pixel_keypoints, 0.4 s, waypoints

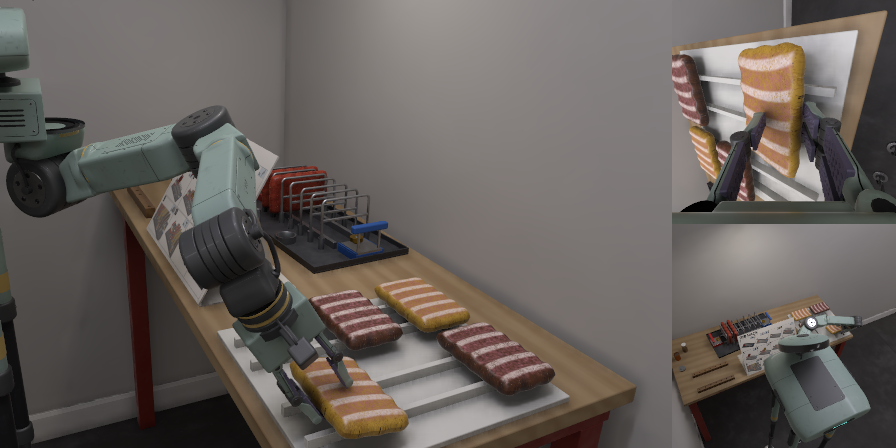R -15 207 763, 42 74 52, -78 59 -22, 44. Base. Camera 505, 5 -94 -34

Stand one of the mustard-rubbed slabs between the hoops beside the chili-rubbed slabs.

R445638495500718492475749499 B500500500
